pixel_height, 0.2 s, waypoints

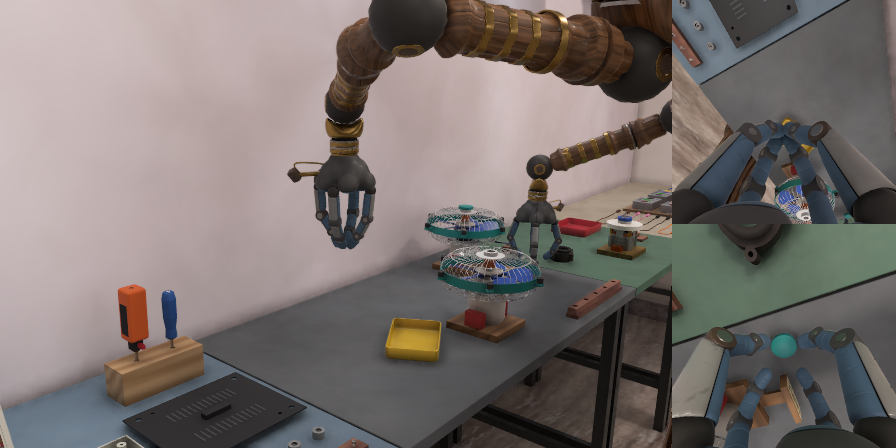R 642 593 2030, 0 100 1, -27 1 -96, 60, tips 0 -40 179, 40 0 179, 0 40 179, -40 0 179. L 18 356 1323, 0 100 -1, -92 1 39, 7, tips 0 12 180, 10 0 179, 0 -14 181, -11 0 179. Base. Camera 653, 0 24 97, 100 0 0

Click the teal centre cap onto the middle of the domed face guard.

R532253057500500500501t500500500i500500500m500500500r500500500 L343238297500500500493t500497499i496500498m500503498r503500498 B500500500
